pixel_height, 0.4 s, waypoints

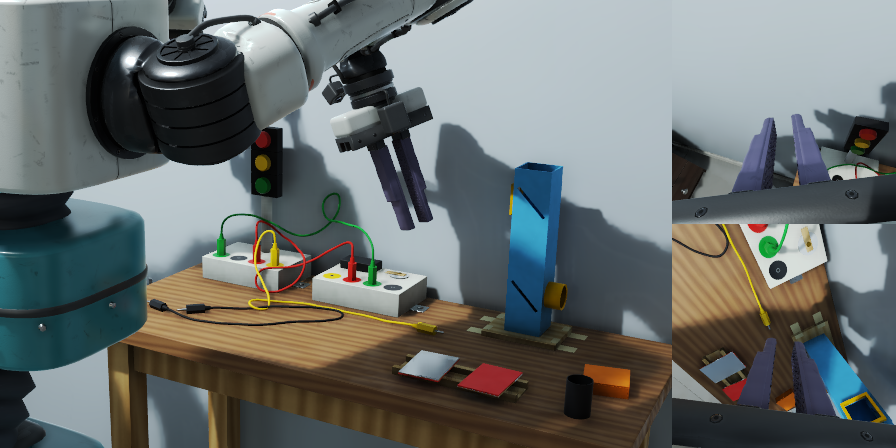R 114 335 1296, 35 93 -8, 83 -27 49, 20. L -240 167 1507, 7 65 76, 100 1 -9, 20. Base. Camera 493, 1 26 97, 100 -2 0

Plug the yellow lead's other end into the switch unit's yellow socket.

R402255101459473490500 L176071326500500500500 B500500500
